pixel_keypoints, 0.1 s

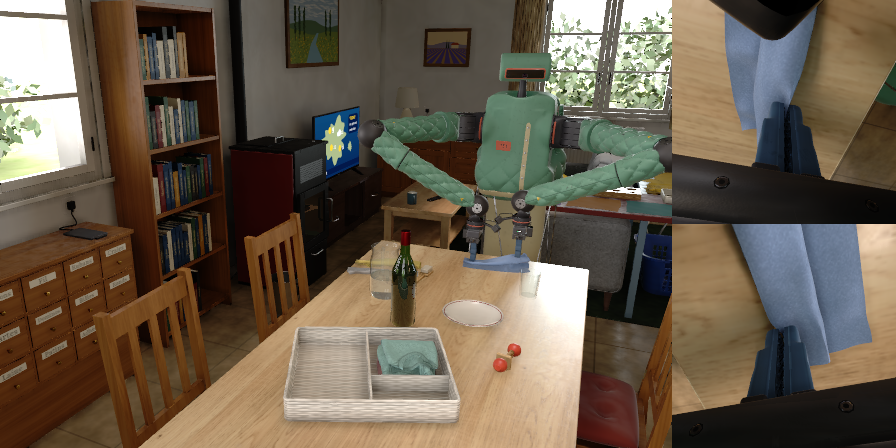R 546 131 2233, -1 96 27, -38 24 -89, 3. L 703 115 2166, -1 96 28, 38 -25 89, 3. Base. Camera 811, 0 -95 -30

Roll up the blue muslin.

R637504500635545502634550498 L682499500680541502679545498 B500500500
